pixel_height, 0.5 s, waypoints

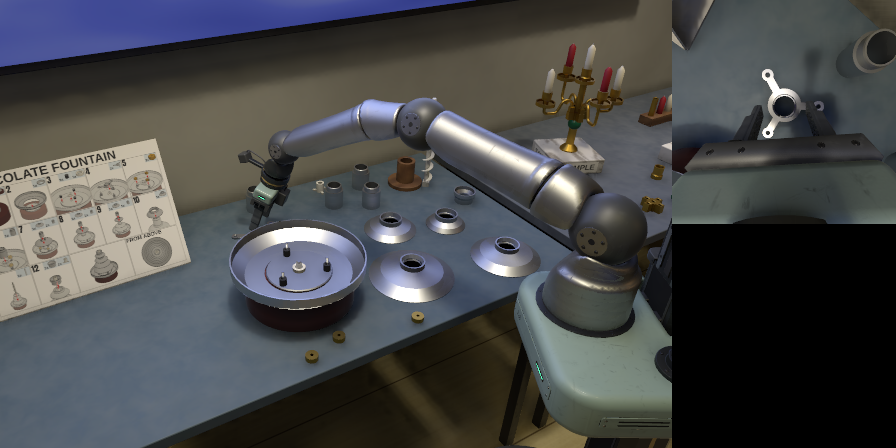R -183 821 1289, -32 94 11, 31 0 95, 62. Base. Camera 874, 0 54 84, 100 -1 0

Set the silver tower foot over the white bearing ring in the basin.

R259228022500501500500
